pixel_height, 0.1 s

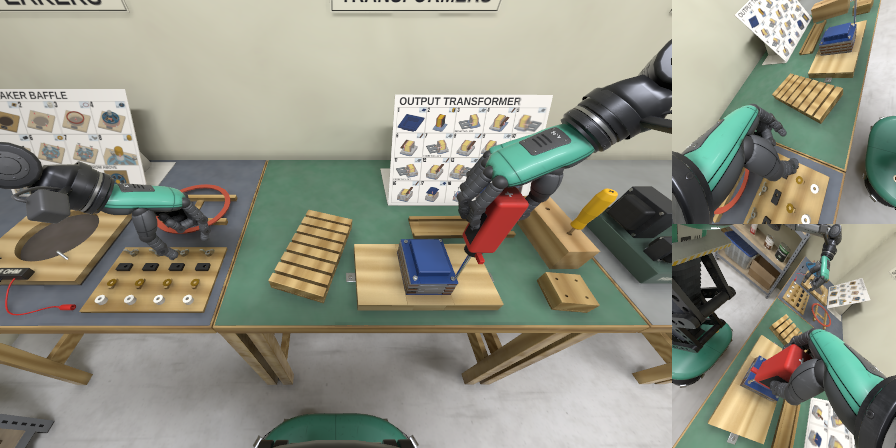R 235 269 261, 1 100 -1, -100 1 0, 36, tips 16 22 124, 21 72 125, 4 73 125, -12 66 122, -28 67 109. L -265 350 280, 12 99 -12, -70 -1 -71, 26, tips 15 -18 125, 15 -75 126, 6 -43 74, -10 -40 66, -22 -39 60. Base. Head 0 42. Camera 516, 0 73 68, 100 0 0

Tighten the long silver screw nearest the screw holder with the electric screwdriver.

R490220244500500500485t502532490i499479494m501488497r500500500l500500500 L187242165500500500499t500500500i500500500m500500500l500500500 B500500500
